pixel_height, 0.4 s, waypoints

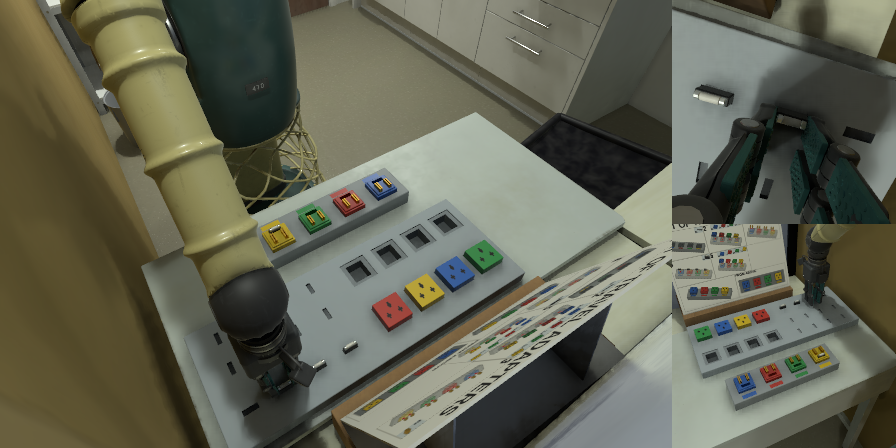R -116 650 239, -1 100 1, -85 0 -52, 24. Camera 705, -3 77 63, 100 4 0

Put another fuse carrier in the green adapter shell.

R276367070500500500476
